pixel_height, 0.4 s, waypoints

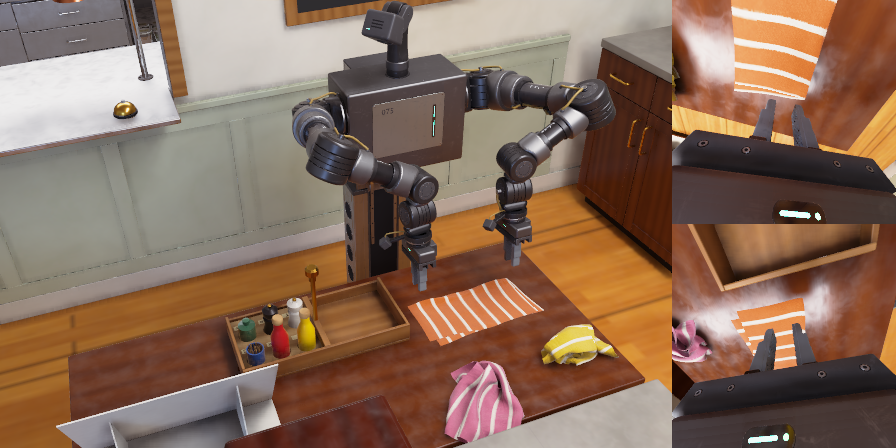R 165 1170 1392, 4 99 -11, -32 12 94, 24. L 423 1171 1481, 5 99 -12, -33 13 94, 24. Base. Camera 1272, -3 57 82, 100 4 0

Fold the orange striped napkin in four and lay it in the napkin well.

R426282136513500505500 L521257136514500505500 B500500500
